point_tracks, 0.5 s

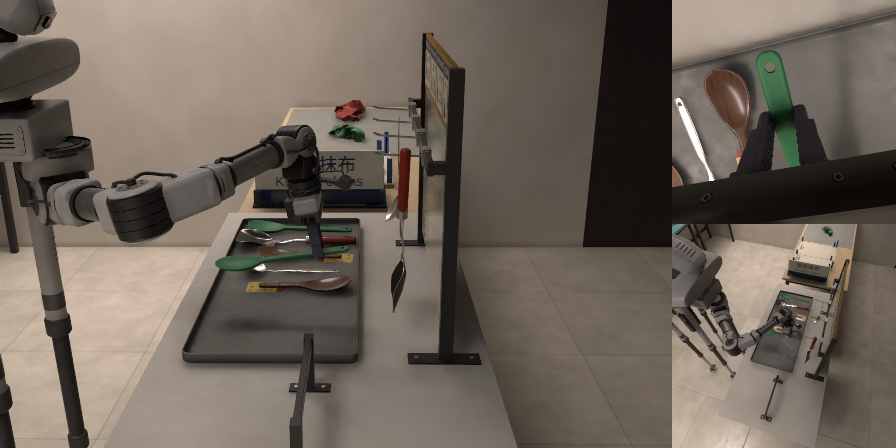R -36 51 1510, 19 93 31, -3 32 -95, 21. Base. Camera 686, -1 -94 -34
0: (305.2, 191.9, 1.473)
1: (317.7, 244.5, 1.530)
2: (316.6, 251.7, 1.491)
base: (0.000, 0.000, 0.000)

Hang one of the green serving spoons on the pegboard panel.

0: (283.5, 139.7, 1.462)
1: (330.0, 177.9, 1.493)
2: (329.5, 180.6, 1.474)
